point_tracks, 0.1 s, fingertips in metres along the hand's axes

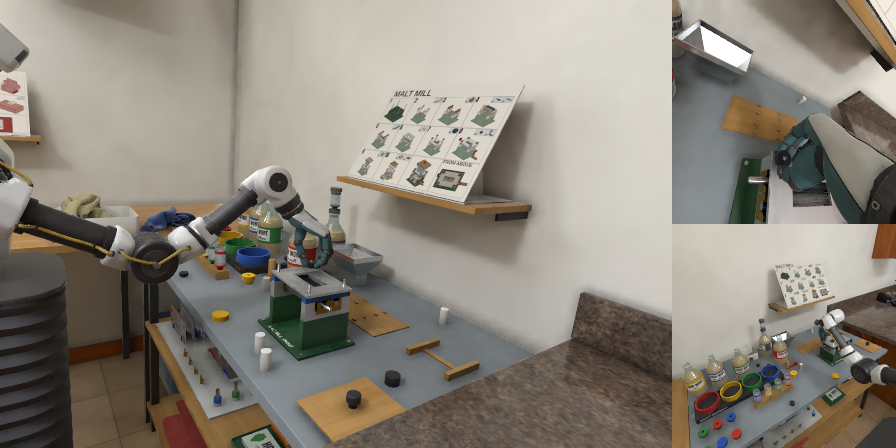R -62 93 1044, -8 97 23, 96 2 27, 17, tips 7 31 123, 19 62 125, 4 64 126, -12 56 122, -28 58 110. Base. Camera 471, 8 -97 -22
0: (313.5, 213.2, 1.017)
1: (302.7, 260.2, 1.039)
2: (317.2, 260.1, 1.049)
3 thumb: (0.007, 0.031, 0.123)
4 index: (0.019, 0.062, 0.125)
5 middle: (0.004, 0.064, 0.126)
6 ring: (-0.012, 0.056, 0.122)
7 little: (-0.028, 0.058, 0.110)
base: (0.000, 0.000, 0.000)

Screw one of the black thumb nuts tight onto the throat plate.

0: (314.2, 213.6, 1.014)
1: (306.3, 260.7, 1.038)
2: (314.9, 260.9, 1.042)
3 thumb: (0.024, 0.070, 0.103)
4 index: (0.020, 0.038, 0.115)
5 middle: (0.005, 0.049, 0.119)
6 ring: (-0.012, 0.057, 0.122)
7 little: (-0.027, 0.059, 0.110)
